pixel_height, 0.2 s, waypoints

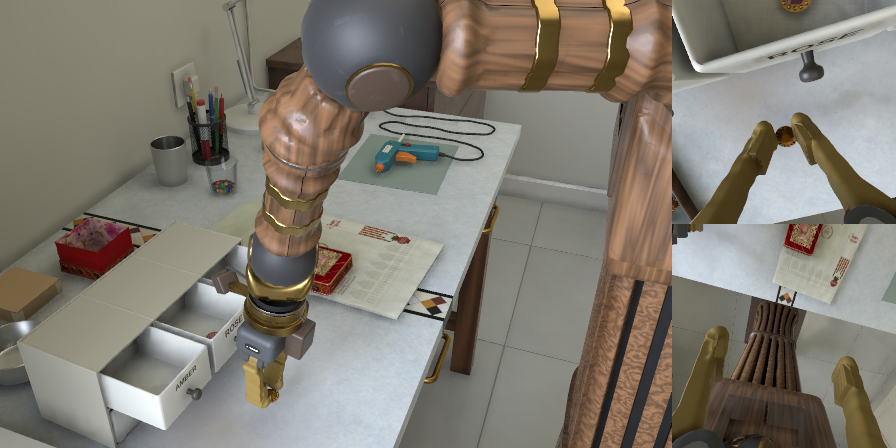R 124 221 806, 0 100 0, 37 0 93, 100. L -89 590 585, -16 98 8, 43 0 90, 16. Camera 647, 0 53 85, 100 0 0

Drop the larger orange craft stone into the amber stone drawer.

R439027426500500500500 L245361114499499498497
